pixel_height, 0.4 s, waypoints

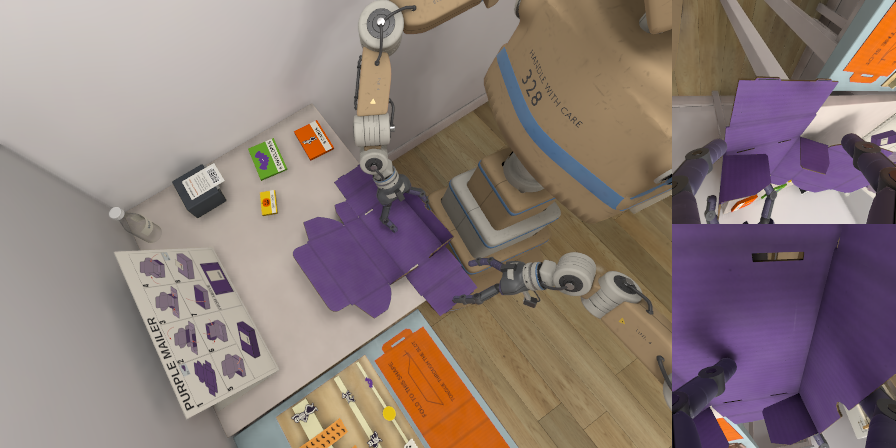R 131 944 352, 42 84 -34, 81 -18 55, 86, tips 0 -52 146, 0 51 146. L 256 913 169, -69 71 9, -49 -38 -79, 105, tips 0 61 146, 0 -61 147. Base. Camera 971, -7 94 34, 100 7 0

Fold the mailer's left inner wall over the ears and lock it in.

R409216021503499497485t500504501i500497500 L474284043485519520501t500500500i500500500
